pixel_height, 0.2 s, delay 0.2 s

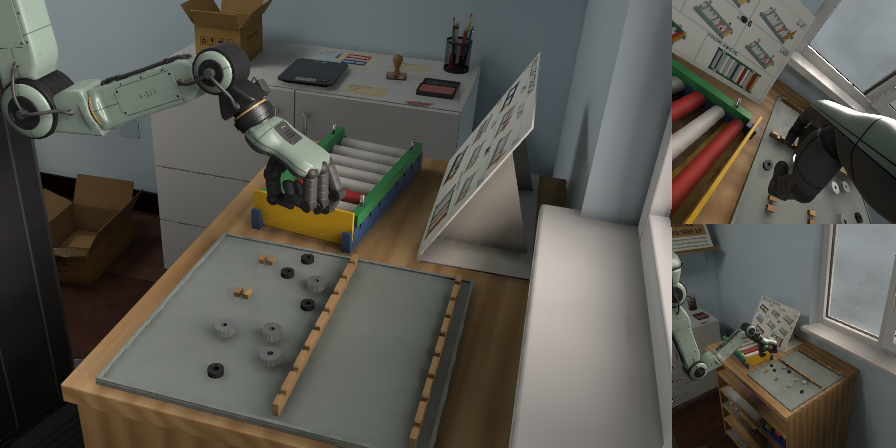R -31 575 1046, 4 100 -3, 91 -5 -41, 18, tips 22 30 129, 23 81 130, 8 52 89, -14 49 79. Base. Camera 668, 2 49 87, 100 -4 0

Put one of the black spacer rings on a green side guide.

R307233060501501499499t500502500i500501500m500500501r500499500 B500500500
